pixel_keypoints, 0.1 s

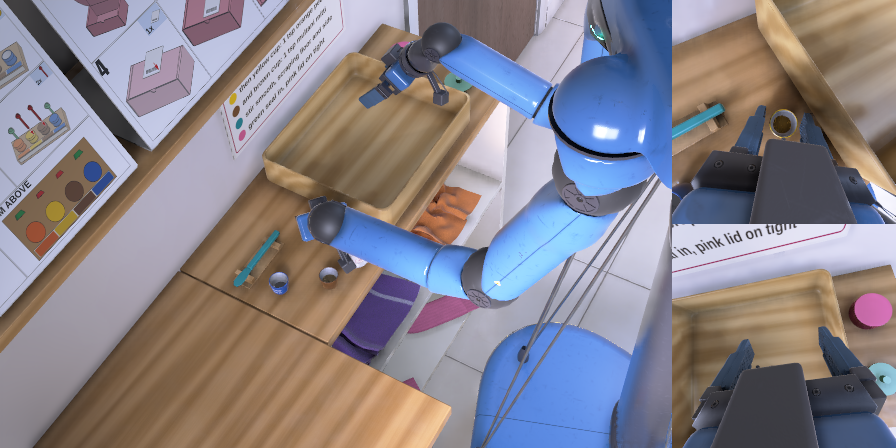R 90 -284 2018, -47 22 86, 53 -70 47, 94. L -34 -6 1937, -12 -2 99, 95 -29 10, 50. Base. Camera 1554, -10 -60 -79

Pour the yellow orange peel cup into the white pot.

R574259500 L488495500495488500469500500 B500500500
